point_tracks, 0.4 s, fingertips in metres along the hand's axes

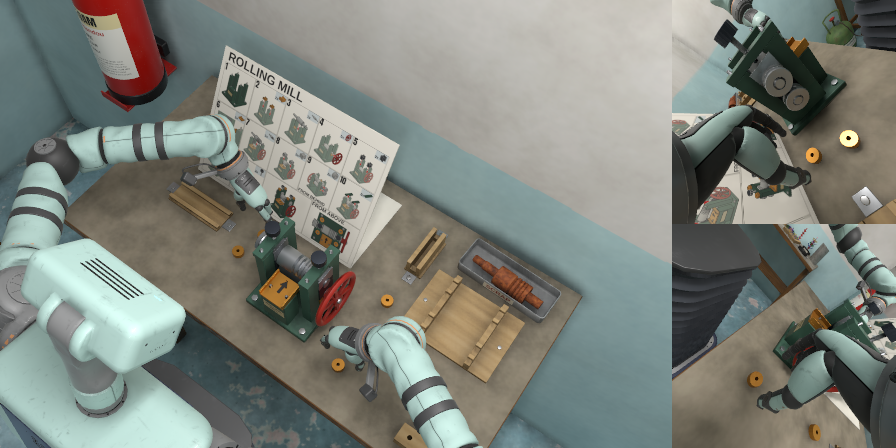R 12 239 1309, 1 51 86, -80 -51 31, 39, tips 13 4 105, 13 75 106, 5 36 63. L -161 -17 1461, 1 50 86, -80 -51 31, 37, tips 13 -4 105, 13 -72 105, 5 -36 63. Base. Camera 1335, -1 -51 -86
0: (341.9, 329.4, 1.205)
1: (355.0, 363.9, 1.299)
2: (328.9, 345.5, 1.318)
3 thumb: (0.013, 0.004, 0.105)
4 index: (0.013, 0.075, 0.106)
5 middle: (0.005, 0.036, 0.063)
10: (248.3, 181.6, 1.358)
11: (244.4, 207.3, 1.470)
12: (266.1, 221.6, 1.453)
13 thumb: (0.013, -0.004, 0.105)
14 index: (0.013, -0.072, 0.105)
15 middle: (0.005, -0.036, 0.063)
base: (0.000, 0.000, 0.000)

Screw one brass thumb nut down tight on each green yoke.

0: (337.0, 332.4, 1.236)
1: (346.6, 363.5, 1.333)
2: (327.9, 350.3, 1.346)
3 thumb: (0.013, 0.014, 0.105)
4 index: (0.013, 0.064, 0.105)
5 middle: (0.005, 0.037, 0.063)
10: (254.7, 193.1, 1.381)
11: (253.0, 219.2, 1.491)
12: (269.2, 229.9, 1.478)
13 thumb: (0.013, -0.014, 0.105)
14 index: (0.013, -0.062, 0.105)
15 middle: (0.005, -0.037, 0.063)
